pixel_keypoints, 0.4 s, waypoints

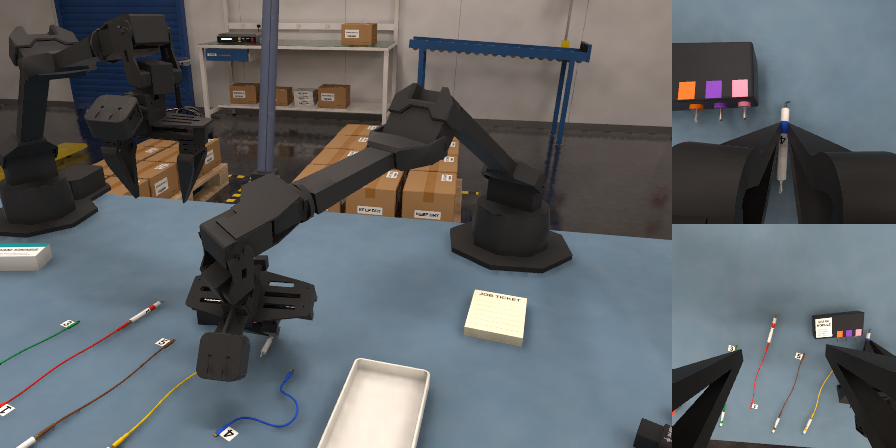R -237 -42 714, -5 91 40, 99 10 -11, 66. L -88 142 704, 13 61 78, 98 5 -20, 5. Camera 1224, 0 -92 -40

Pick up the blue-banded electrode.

R314328527313456529343463513 L410548483439627486424626484
